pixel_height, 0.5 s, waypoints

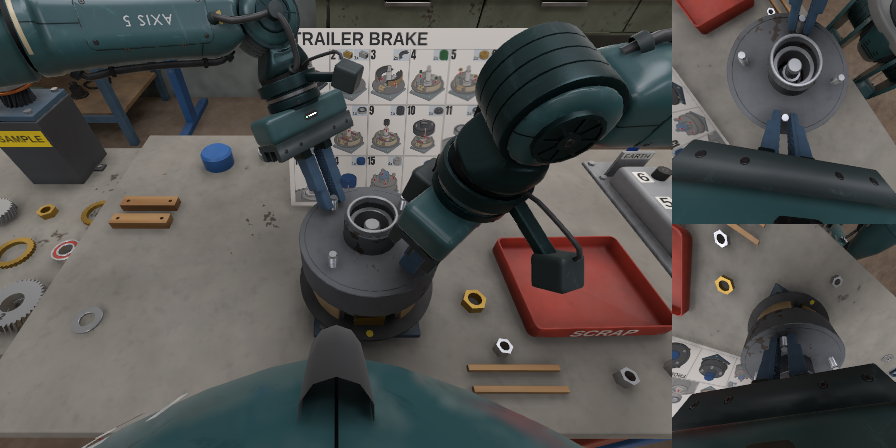R 90 297 214, -15 98 16, -73 0 -68, 11. L -8 298 313, 33 87 -36, -73 0 -68, 11. Base. Camera 452, 0 75 66, 100 0 0

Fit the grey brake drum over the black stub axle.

R416259153500500500489 L330198152499500499489 B500500500
